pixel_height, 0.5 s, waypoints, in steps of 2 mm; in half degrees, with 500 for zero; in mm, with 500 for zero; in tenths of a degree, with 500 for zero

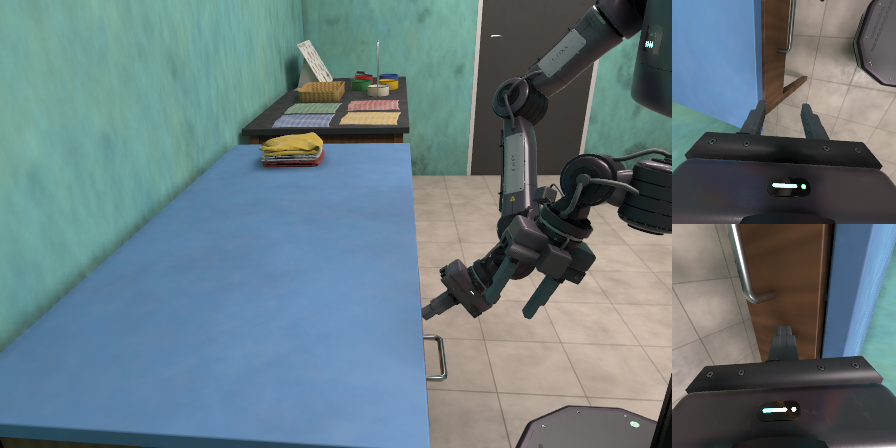R 166 599 875, -77 63 9, -63 -77 7, 0. L 243 415 626, -40 92 6, 91 40 -11, 50. Base. Camera 1285, -2 41 91, 100 4 0

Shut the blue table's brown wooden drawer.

R422311342500500500501 L510300435 B500500500
